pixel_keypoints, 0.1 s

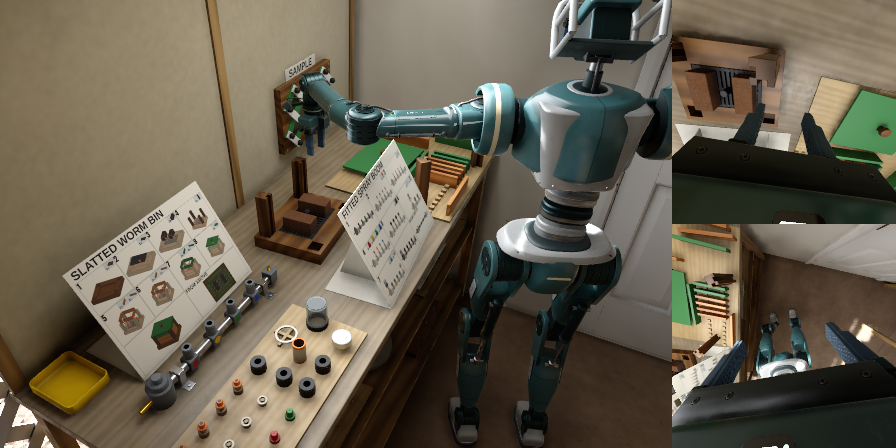R 735 -522 1541, 1 80 59, 100 4 -7, 110. L -63 -240 1628, 3 81 59, 51 -52 69, 52. Base. Camera 1835, -1 -80 -59

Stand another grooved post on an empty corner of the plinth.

R755174500 L493328504502375502488388504 B500500500
